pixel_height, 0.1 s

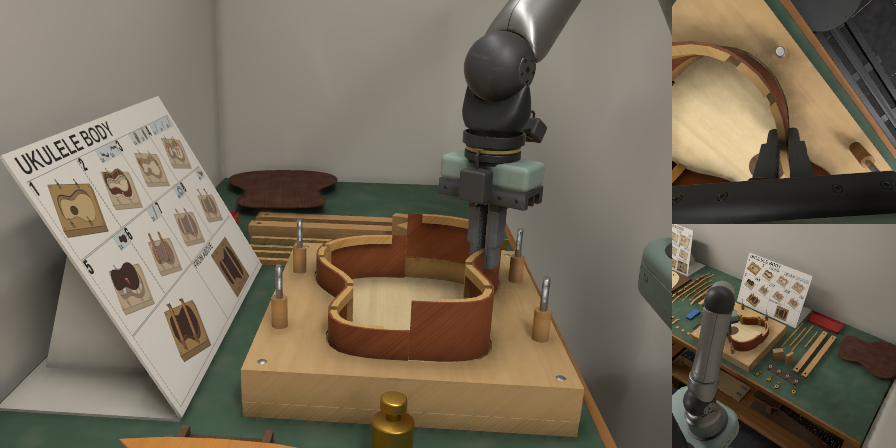R 183 287 773, 1 100 0, 76 0 -65, 9. Base. Camera 398, 0 31 95, 100 -1 0

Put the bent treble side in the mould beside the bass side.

R483259106500500500491
